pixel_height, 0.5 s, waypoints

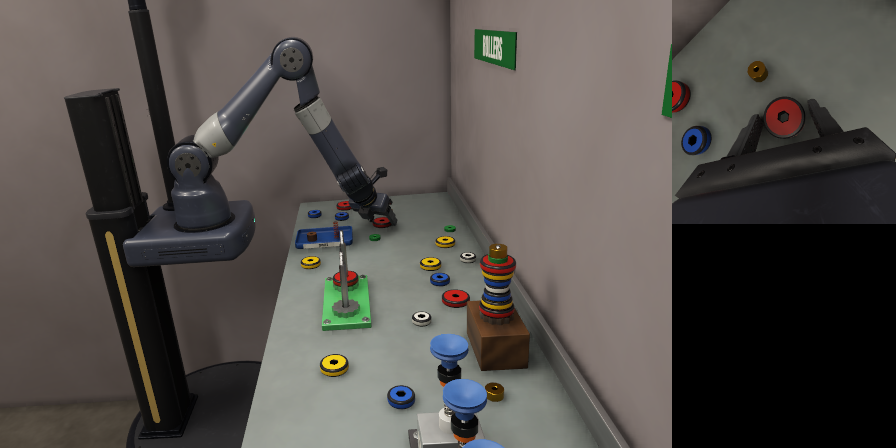R 90 562 1468, 36 76 54, 83 0 -55, 68. Base. Camera 580, -3 36 93, 100 9 0

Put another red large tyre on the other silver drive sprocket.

R382219017500500500482 B500500500
